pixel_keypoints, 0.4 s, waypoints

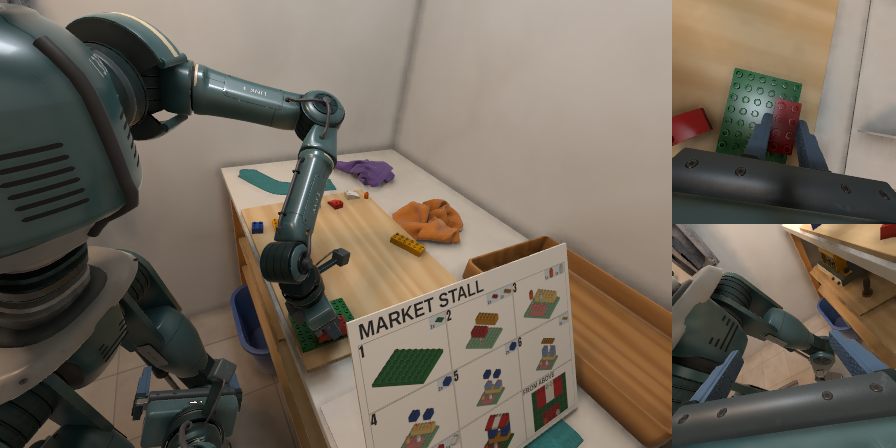R -239 245 512, -45 -14 88, 86 18 47, 110. L -10 198 618, 32 67 67, 42 54 -73, 30. Base. Camera 1361, 8 -82 -57

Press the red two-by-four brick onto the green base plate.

L470602506495656523492644487 B500500500
